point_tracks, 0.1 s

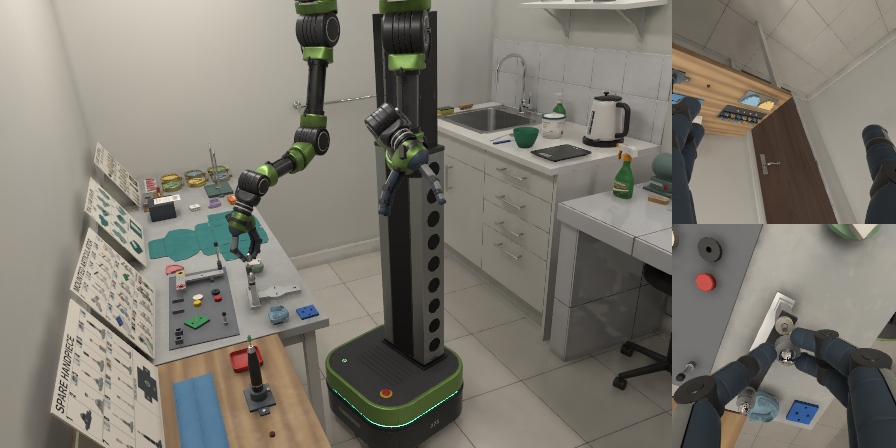R -282 101 1743, 9 91 41, 68 -36 64, 12, tips 0 -15 145, 12 14 146, -12 15 146. L 175 -46 1261, 0 97 -24, 80 -15 -59, 126, tips 0 75 145, 12 -74 147, -12 -74 147. Base. Camera 1705, -8 -91 -40
0: (240.4, 220.6, 1.693)
1: (242.6, 256.7, 1.733)
2: (250.5, 252.7, 1.753)
3: (0.000, -0.015, 0.145)
4: (0.012, 0.014, 0.146)
5: (-0.012, 0.015, 0.146)
10: (409.1, 154.3, 1.290)
11: (439.4, 197.6, 1.218)
12: (383.9, 208.2, 1.304)
13: (0.000, 0.075, 0.145)
14: (0.012, -0.074, 0.147)
15: (-0.012, -0.074, 0.147)
base: (0.000, 0.000, 0.000)

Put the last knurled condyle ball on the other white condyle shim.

0: (239.5, 221.6, 1.699)
1: (243.2, 256.9, 1.742)
2: (248.1, 254.4, 1.755)
3: (0.000, -0.007, 0.142)
4: (0.012, 0.008, 0.144)
5: (-0.012, 0.008, 0.144)
10: (409.1, 154.3, 1.290)
11: (439.5, 197.6, 1.218)
12: (383.9, 208.2, 1.304)
